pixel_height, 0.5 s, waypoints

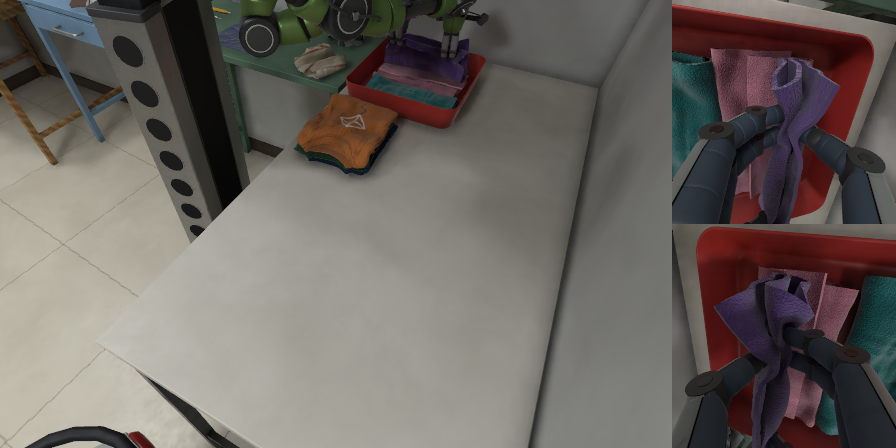R 326 540 1122, 13 96 25, -25 27 -93, 4, tips 0 -13 145, 12 7 147, -12 8 146. L 194 540 1197, 13 96 25, 45 -28 85, 3, tips 0 14 145, 12 -5 146, -12 -7 147. Base. Camera 659, 0 76 65, 100 0 0

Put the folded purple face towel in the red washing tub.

R443065088513500494496t500514494i500488494m500492496 L395052088512500494497t500488495i500507497m500512495 B500500500
